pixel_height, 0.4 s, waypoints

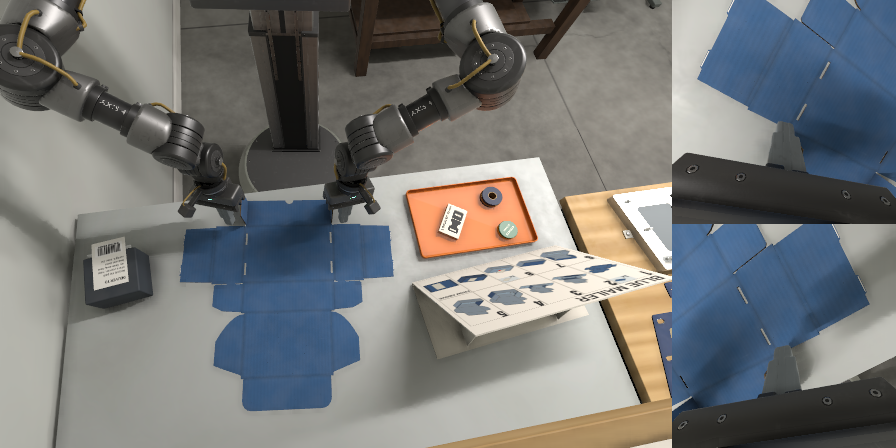R -232 846 327, 9 96 -26, -96 15 24, 0. L 57 846 338, -7 96 -27, -94 -15 -31, 0. Base. Camera 910, 4 94 35, 100 -4 0

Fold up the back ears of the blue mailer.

R209264042500504515501 L362260042500496485500 B500500500
